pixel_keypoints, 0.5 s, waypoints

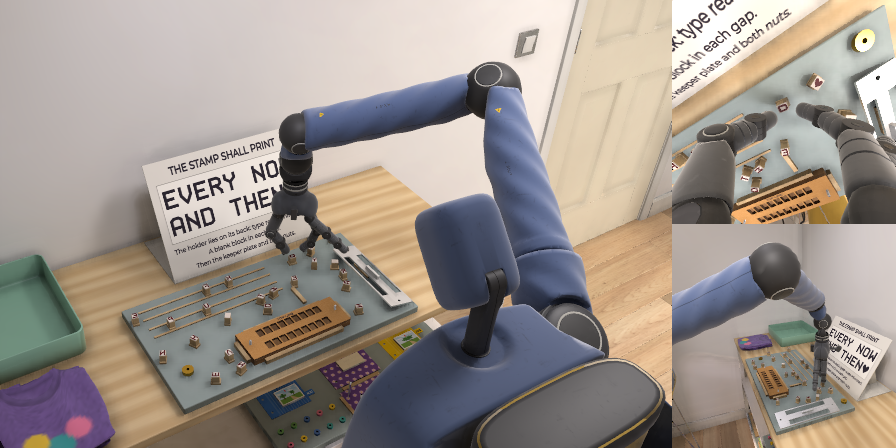R -107 59 1978, -6 80 59, 100 4 3, 73, tips 0 -20 176, 15 25 178, -15 126 155. Base. Camera 1310, 6 -80 -60

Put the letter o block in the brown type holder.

R457488508435543507475546508t500499501i500500500m500500500 B500500500
